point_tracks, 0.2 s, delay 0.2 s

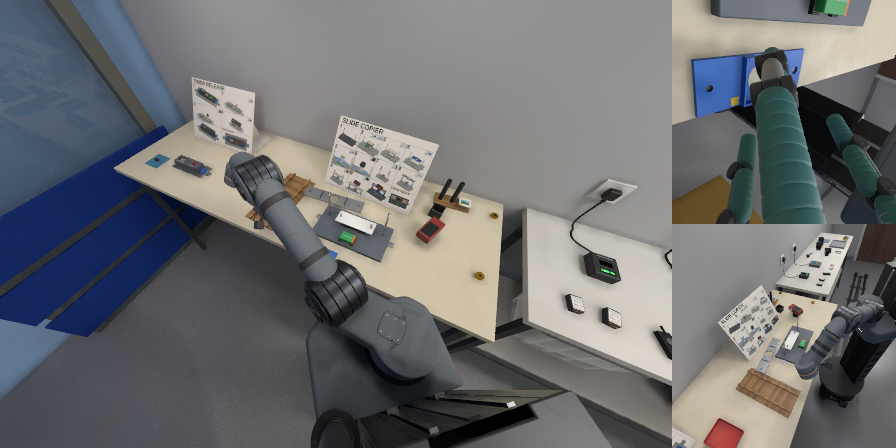R -110 46 808, 62 66 43, 74 -67 -5, 83. Base. Head -13 54. Camera 759, 0 -59 -80
0: (280.2, 213.3, 0.757)
1: (294.0, 245.2, 0.811)
2: (314.9, 226.2, 0.806)
base: (0.000, 0.000, 0.000)
head: (-0.233, 0.935)

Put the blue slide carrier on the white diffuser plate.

0: (291.4, 214.2, 0.727)
1: (293.5, 242.2, 0.812)
2: (319.7, 232.5, 0.802)
